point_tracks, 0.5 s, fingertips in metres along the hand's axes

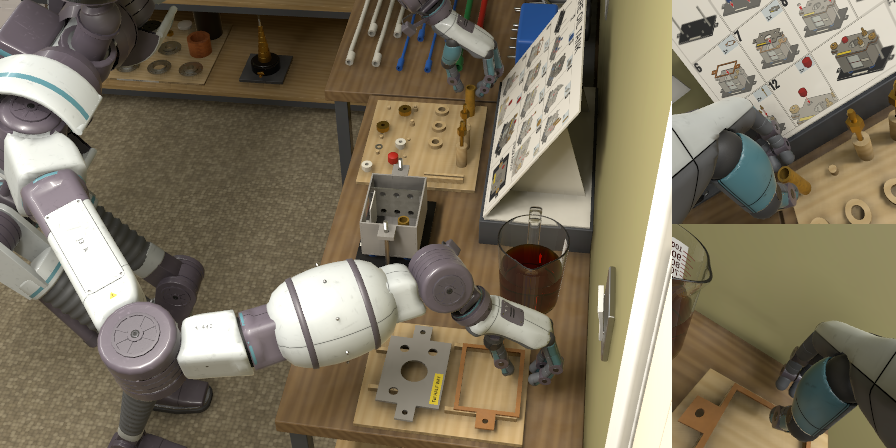R 298 230 1644, 12 72 68, 97 5 -23, 22, tips 22 37 153, 29 79 155, 6 79 155. L 280 -290 2143, 7 71 70, -98 -8 19, 25, tips 21 -35 153, 33 -80 154, 9 -81 154. Base. Camera 2238, -7 -71 -70
0: (520.6, 317.3, 1.562)
1: (507.3, 365.3, 1.649)
2: (534.1, 367.5, 1.639)
3 thumb: (0.022, 0.037, 0.153)
4 index: (0.029, 0.079, 0.155)
5 middle: (0.006, 0.079, 0.155)
10: (470.2, 36.2, 2.059)
11: (458.3, 83.7, 2.147)
12: (479.9, 84.9, 2.138)
13 thumb: (0.021, -0.035, 0.153)
14 index: (0.033, -0.080, 0.154)
15 middle: (0.009, -0.081, 0.154)
base: (0.000, 0.000, 0.000)

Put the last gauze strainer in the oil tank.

0: (520.4, 317.3, 1.562)
1: (507.2, 365.3, 1.649)
2: (534.0, 367.5, 1.639)
3 thumb: (0.022, 0.036, 0.153)
4 index: (0.029, 0.080, 0.155)
5 middle: (0.006, 0.080, 0.155)
10: (470.2, 36.1, 2.058)
11: (460.7, 83.8, 2.146)
12: (477.4, 84.7, 2.139)
13 thumb: (0.022, -0.040, 0.153)
14 index: (0.033, -0.075, 0.154)
15 middle: (0.009, -0.073, 0.154)
